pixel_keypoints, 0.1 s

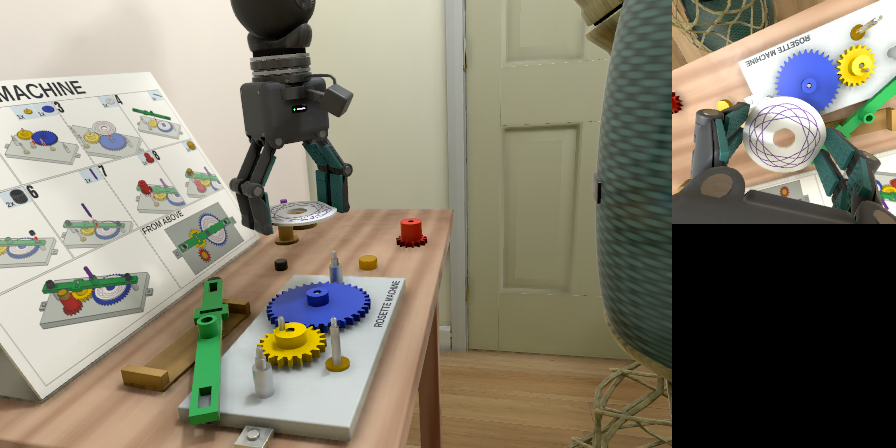R -45 -14 604, 8 95 30, -80 24 -55, 92. Camera 268, -8 -95 -29

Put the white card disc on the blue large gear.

R460358437509505440427543438
